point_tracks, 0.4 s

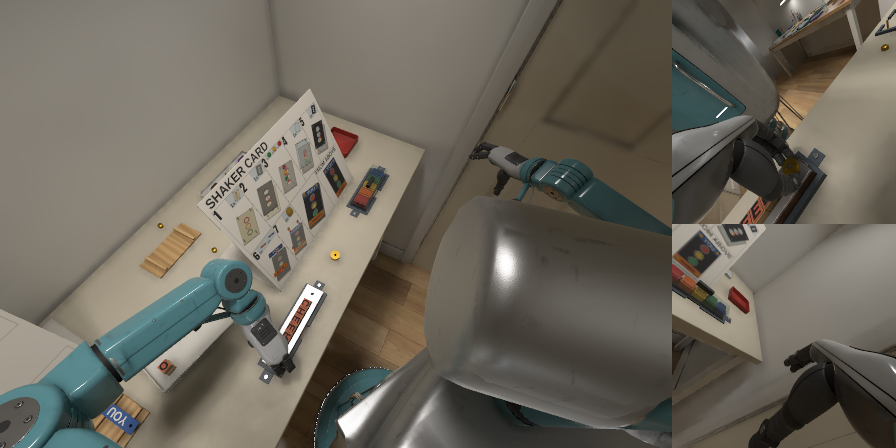R 405 -137 821, 1 18 98, -45 -88 17, 96, tips 15 -12 123, 21 106 124, 4 106 125. L -130 276 632, -4 59 81, -73 -57 38, 21, tips 16 -29 123, 23 -65 125, 6 -65 124. Base. Camera 1528, 4 -54 -84
0: (509.3, 154.4, 0.703)
1: (496.2, 190.7, 0.811)
2: (473.5, 154.3, 0.831)
3: (0.015, -0.012, 0.123)
4: (0.021, 0.106, 0.124)
5: (0.004, 0.106, 0.125)
10: (264.0, 339.6, 0.535)
11: (266.3, 348.5, 0.639)
12: (279.1, 362.9, 0.624)
13: (0.016, -0.029, 0.123)
14: (0.023, -0.065, 0.125)
15: (0.006, -0.065, 0.124)
base: (0.000, 0.000, 0.000)

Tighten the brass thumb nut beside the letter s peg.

0: (509.4, 154.4, 0.702)
1: (496.3, 190.7, 0.811)
2: (473.6, 154.2, 0.830)
10: (264.0, 339.6, 0.535)
11: (269.3, 351.9, 0.636)
12: (276.0, 359.4, 0.628)
13: (0.018, -0.049, 0.117)
14: (0.023, -0.054, 0.122)
15: (0.006, -0.055, 0.121)
